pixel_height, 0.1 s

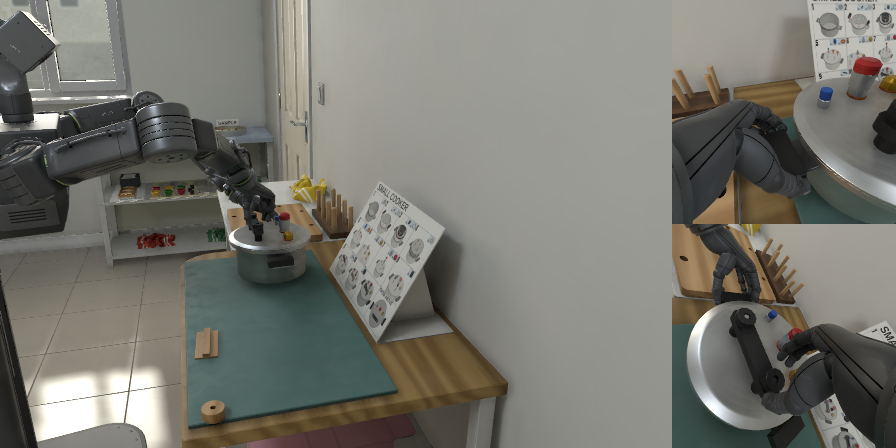R -200 449 1319, -1 100 -2, 62 2 78, 42, tips 13 12 104, 20 67 105, 6 67 105, -8 33 53, -18 34 48. L -214 532 1492, 17 77 -62, -96 0 -27, 60, tips 13 -3 105, 18 -76 104, 3 -76 105, -11 -76 102, -23 -77 91. Base. Camera 624, 0 33 94, 100 0 0

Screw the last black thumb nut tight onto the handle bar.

R256219174502441500499t500499500i500500500m500500500r500501502l501500502 L262226092500500500485t500494501i500503501m500502500r501500500l500500500 B500500500
